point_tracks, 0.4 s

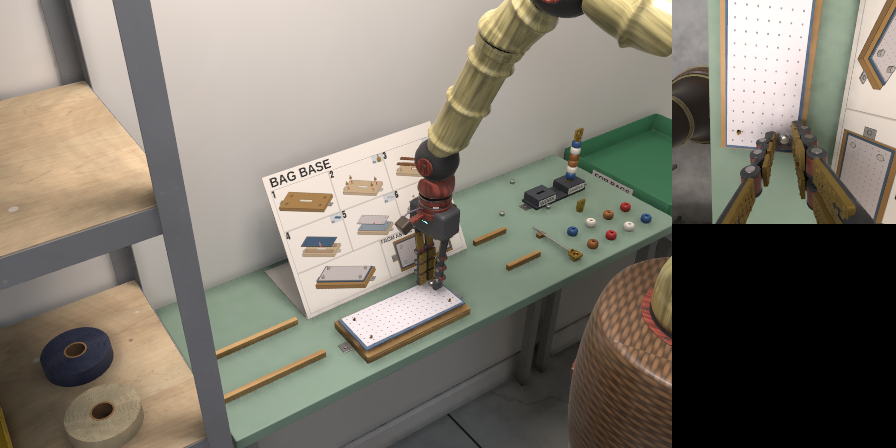R 198 109 1461, 4 82 57, -63 -42 65, 21. Base. Camera 975, -4 -82 -57
0: (432.9, 228.1, 1.393)
1: (438.1, 280.5, 1.448)
2: (423.8, 271.3, 1.475)
base: (0.000, 0.000, 0.000)

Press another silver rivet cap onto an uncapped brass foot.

0: (447.5, 207.8, 1.403)
1: (452.1, 260.5, 1.458)
2: (437.6, 251.8, 1.484)
